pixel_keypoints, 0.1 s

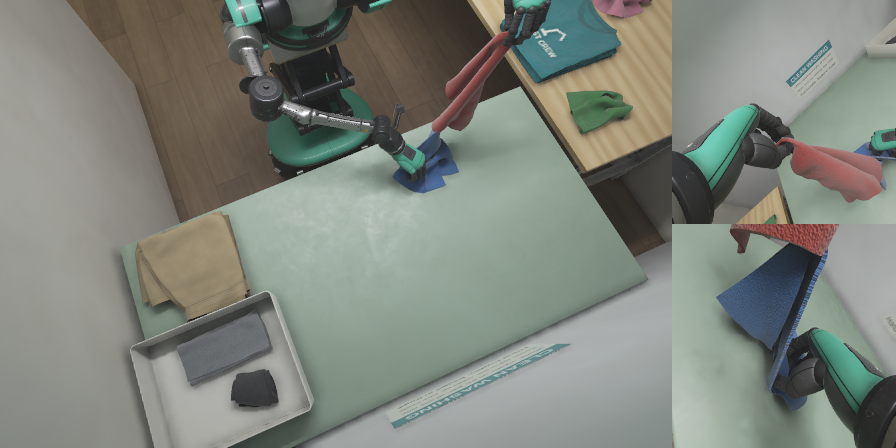R 242 -179 1287, 7 30 95, 91 38 -19, 16, tips 17 33 124, 21 64 125, 4 63 125, -13 58 122, -27 60 109. L 391 -421 901, 6 55 83, -14 -82 56, 0, tips 16 -43 122, 24 -56 126, 5 -56 125, -13 -50 121, -28 -52 110. Base. Camera 1206, -2 -29 -96

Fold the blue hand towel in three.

R578390501566413502580420501t499497501i500500500m500500500r500500500 L689142499t503471484i495518492m500509496r500500500l500500500 B500500500
